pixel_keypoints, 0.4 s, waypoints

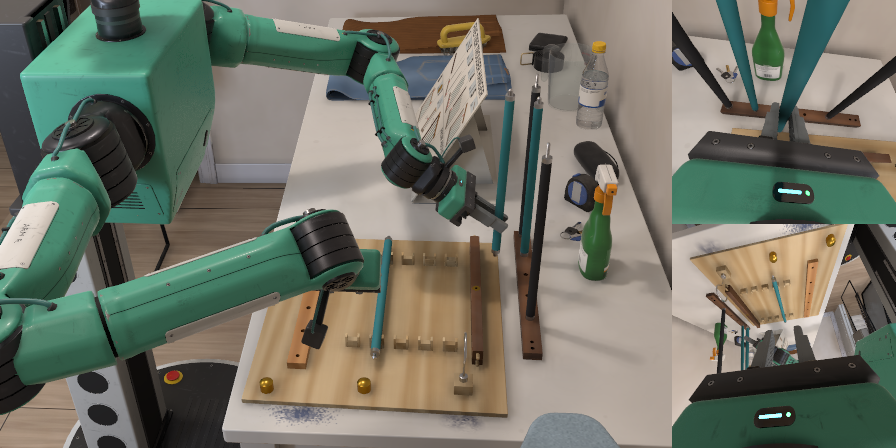R 12 84 1136, 11 26 96, -99 -2 12, 29. L 300 -4 1519, 84 51 20, -16 59 -79, 15. Base. Camera 1757, -5 -82 -57

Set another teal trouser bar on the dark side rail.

R497561500 L638463503690517507690507500 B500500500
